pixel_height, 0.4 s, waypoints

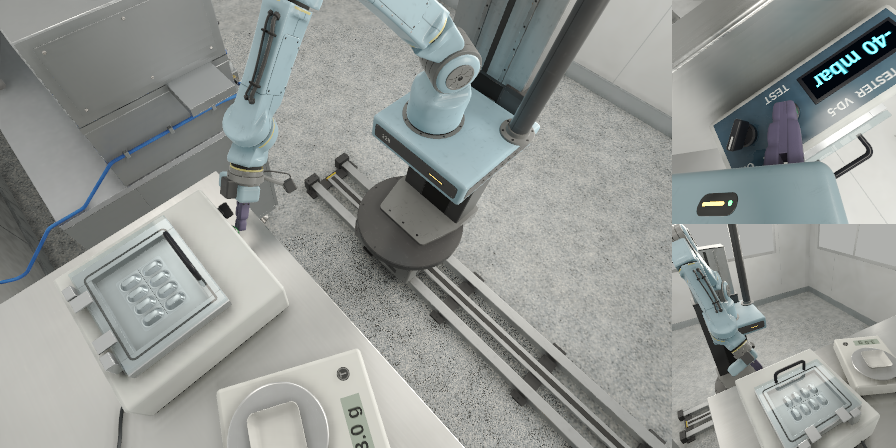R -190 690 390, -18 75 -63, 60 -43 -68, 0. Camera 753, 0 87 49, 100 0 0

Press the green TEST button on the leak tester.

R239223062500500500501
